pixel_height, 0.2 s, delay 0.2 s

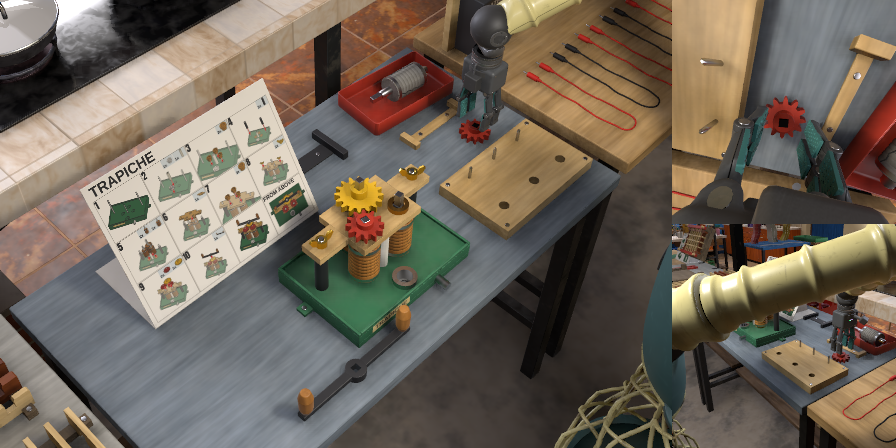R 309 1368 1518, -1 100 0, -70 -1 71, 52. Base. Camera 1407, 0 75 66, 100 0 0

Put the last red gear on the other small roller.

R475118023500499499500 B500500500
